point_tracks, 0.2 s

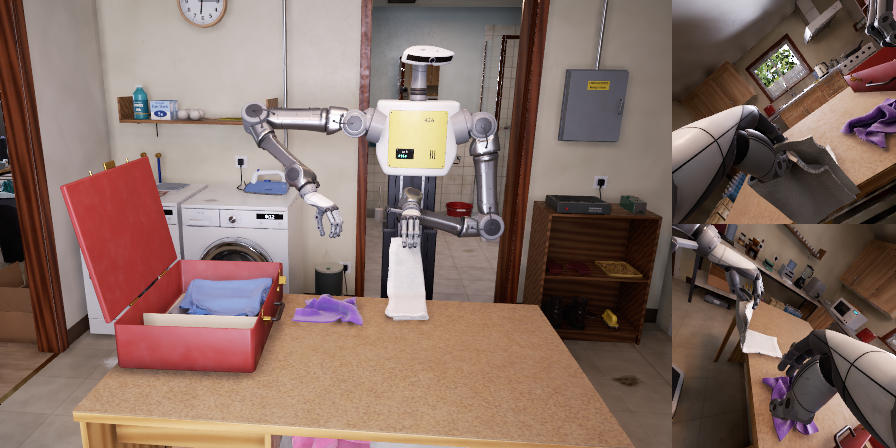R -23 30 1837, 10 98 17, 76 4 -65, 44, tips 14 21 134, 25 81 135, 6 81 135, -12 81 132. L 247 71 1836, -6 96 -28, 7 29 96, 0, tips 18 -47 132, 25 -63 136, 6 -62 136, -11 -55 132. Base. Camera 729, 1 -96 -27
0: (325.1, 197.5, 1.817)
1: (321.7, 231.1, 1.858)
2: (335.5, 232.0, 1.817)
3: (0.014, 0.021, 0.134)
4: (0.025, 0.081, 0.135)
5: (0.006, 0.081, 0.135)
6: (-0.012, 0.081, 0.132)
10: (406.6, 210.7, 1.870)
11: (405.8, 244.2, 1.846)
12: (406.1, 242.8, 1.826)
13: (0.018, -0.047, 0.132)
14: (0.025, -0.063, 0.136)
15: (0.006, -0.062, 0.136)
16: (-0.011, -0.055, 0.132)
base: (0.000, 0.000, 0.000)

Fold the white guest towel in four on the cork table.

0: (325.2, 197.4, 1.817)
1: (321.7, 231.0, 1.858)
2: (335.5, 232.0, 1.817)
6: (-0.012, 0.082, 0.132)
10: (407.2, 209.9, 1.843)
11: (406.2, 244.1, 1.823)
12: (406.5, 242.8, 1.804)
13: (0.022, -0.082, 0.112)
14: (0.021, -0.036, 0.124)
15: (0.006, -0.049, 0.129)
